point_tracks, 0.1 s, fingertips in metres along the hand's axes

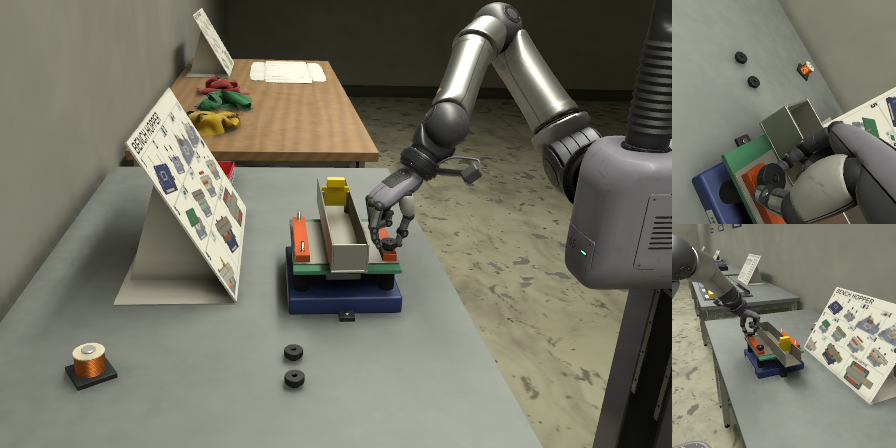R 82 27 1027, -2 92 39, -92 13 -37, 9, tips 16 24 104, 13 54 104, 6 37 56, -8 34 50. Base. Camera 522, 4 -92 -38
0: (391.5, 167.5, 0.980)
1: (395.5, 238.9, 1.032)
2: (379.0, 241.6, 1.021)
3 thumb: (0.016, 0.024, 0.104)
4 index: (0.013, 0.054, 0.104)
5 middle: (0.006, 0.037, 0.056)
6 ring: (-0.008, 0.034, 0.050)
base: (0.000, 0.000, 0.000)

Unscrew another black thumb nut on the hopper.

0: (390.9, 166.9, 0.982)
1: (389.2, 237.7, 1.035)
2: (382.2, 241.5, 1.020)
3 thumb: (0.012, 0.043, 0.098)
4 index: (0.016, 0.034, 0.097)
5 middle: (0.006, 0.037, 0.054)
6 ring: (-0.008, 0.035, 0.048)
